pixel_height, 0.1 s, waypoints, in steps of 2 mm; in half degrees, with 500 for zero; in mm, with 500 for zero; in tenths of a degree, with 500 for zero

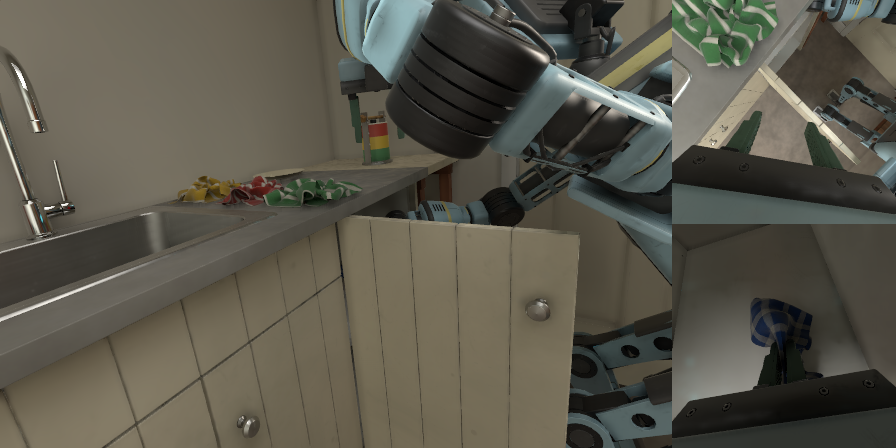R 33 455 1075, -55 75 37, 57 1 82, 8. L 74 18 623, 2 96 27, 99 1 -11, 61. Base. Camera 1064, -3 26 96, 99 12 0

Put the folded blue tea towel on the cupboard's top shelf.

R361267305501500499497 L378132523500500500500 B501500500
